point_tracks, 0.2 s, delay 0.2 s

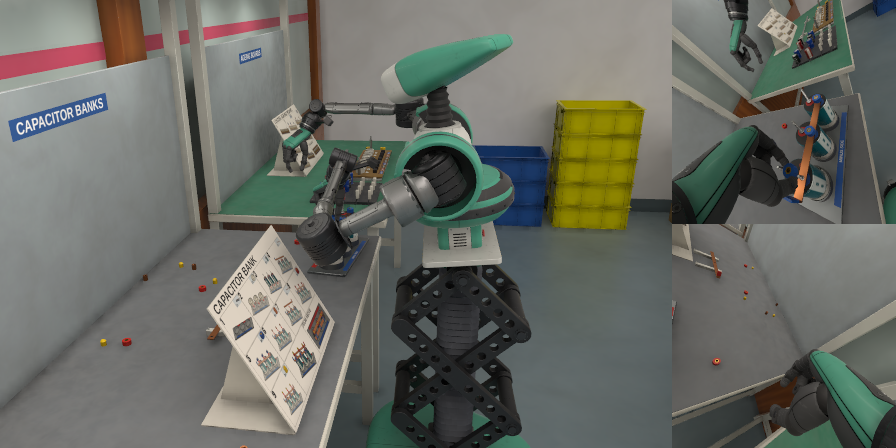R -140 -197 2106, 1 93 36, -85 20 -48, 16, tips 15 25 124, 15 69 125, 6 44 74, -10 40 66, -21 39 59. L -6 -27 1781, 3 93 36, 43 31 -85, 8, tips 17 -30 125, 15 -62 125, 7 -45 63, -10 -43 56, -22 -42 51. Base. Camera 784, -3 -93 -36
0: (293.9, 133.4, 2.063)
1: (299.7, 166.2, 2.115)
2: (290.6, 167.8, 2.097)
3: (0.015, 0.025, 0.124)
4: (0.015, 0.069, 0.125)
5: (0.006, 0.044, 0.074)
6: (-0.010, 0.040, 0.066)
7: (-0.021, 0.039, 0.059)
10: (331.7, 175.3, 1.738)
11: (335.1, 215.4, 1.770)
12: (331.1, 212.7, 1.793)
13: (0.017, -0.030, 0.125)
14: (0.015, -0.062, 0.125)
15: (0.007, -0.045, 0.063)
16: (-0.010, -0.043, 0.056)
17: (-0.022, -0.042, 0.051)
base: (0.000, 0.000, 0.000)

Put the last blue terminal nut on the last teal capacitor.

0: (293.8, 133.3, 2.062)
1: (299.7, 166.2, 2.114)
2: (290.5, 167.7, 2.096)
6: (-0.010, 0.040, 0.065)
10: (332.9, 179.1, 1.745)
11: (335.9, 218.5, 1.781)
12: (333.1, 216.5, 1.798)
13: (0.017, -0.042, 0.121)
14: (0.017, -0.051, 0.122)
16: (-0.011, -0.043, 0.056)
